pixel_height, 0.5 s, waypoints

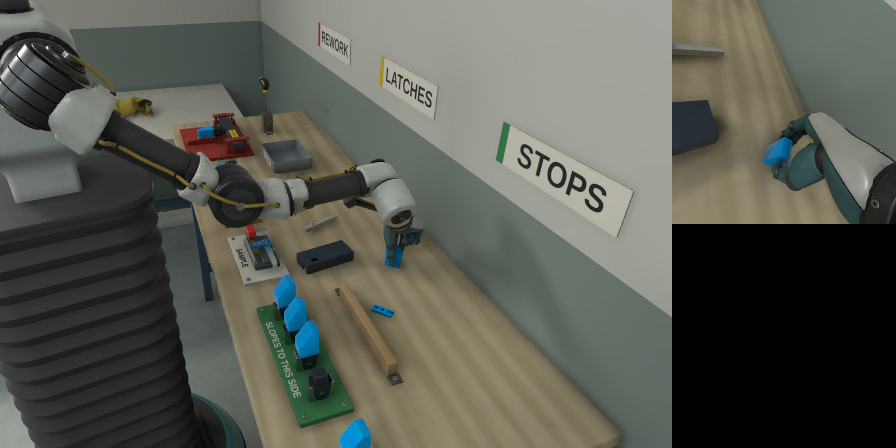R 151 681 980, 0 100 0, 38 0 92, 25, tips 15 27 124, 24 67 125, 7 68 125, -10 41 58, -21 41 53. Base. Camera 710, 1 52 85, 100 -2 0

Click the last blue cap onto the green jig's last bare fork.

R392249049500509500485t503525491i498486496m499487496r499502498l500501498
